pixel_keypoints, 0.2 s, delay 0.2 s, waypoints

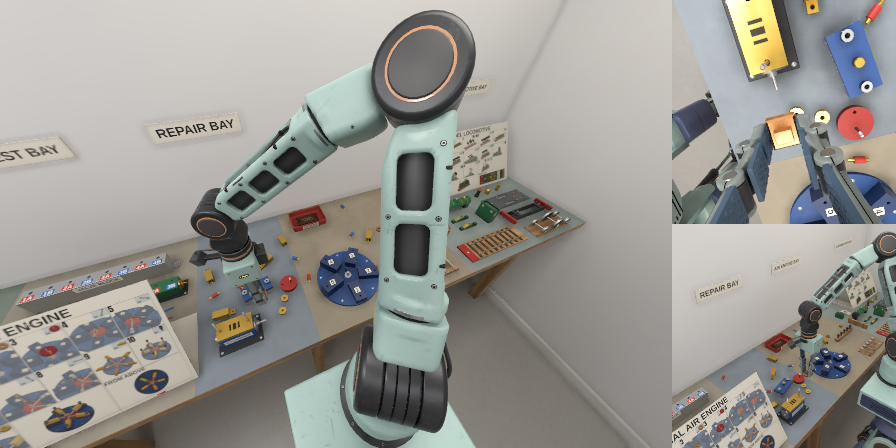R -199 180 583, 1 70 71, -38 -65 65, 26. Base. Camera 714, 0 -70 -71

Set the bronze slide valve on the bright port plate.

R385578474402627481401607473 B500499500
